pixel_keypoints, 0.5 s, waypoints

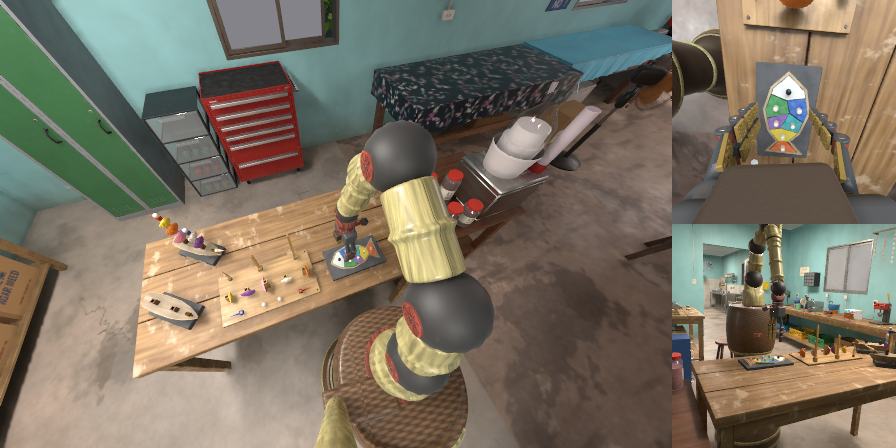R 37 109 982, 0 55 83, -46 -74 49, 80. Base. Camera 1025, 0 -55 -83

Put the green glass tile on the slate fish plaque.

done
